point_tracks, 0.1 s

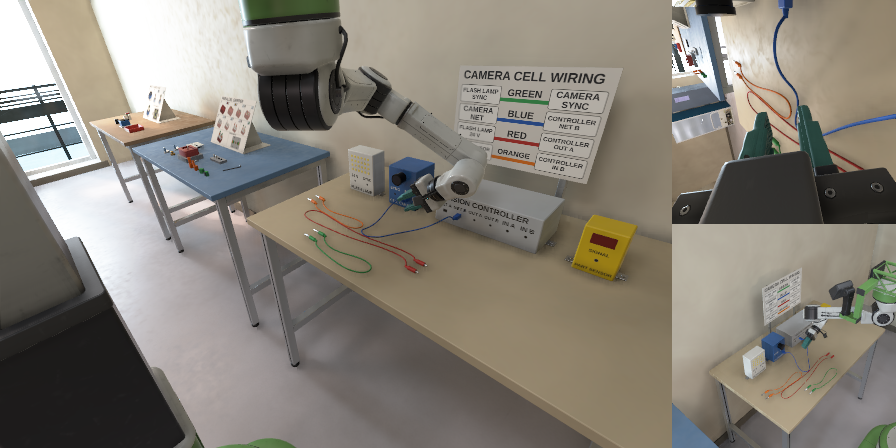R 215 -67 1043, -49 21 85, 57 81 13, 28. Base. Camera 595, -8 -86 -51
0: (433.6, 190.0, 0.941)
1: (400.7, 194.9, 1.040)
2: (409.1, 207.7, 1.046)
base: (0.000, 0.000, 0.000)

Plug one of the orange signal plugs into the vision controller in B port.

0: (419.2, 181.5, 0.966)
1: (387.5, 192.3, 1.059)
2: (397.5, 203.5, 1.065)
